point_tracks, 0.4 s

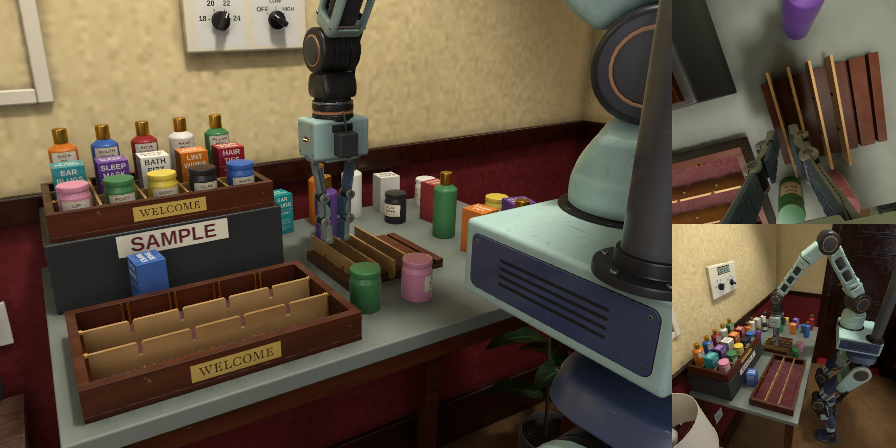R -1 7 923, 2 94 33, 88 -17 44, 17. Base. Camera 1192, -2 -94 -33
0: (332.7, 155.5, 0.883)
1: (324.2, 229.5, 0.914)
2: (344.0, 225.5, 0.931)
base: (0.000, 0.000, 0.000)

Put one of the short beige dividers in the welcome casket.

0: (332.1, 158.0, 0.884)
1: (323.8, 231.8, 0.915)
2: (343.6, 227.7, 0.932)
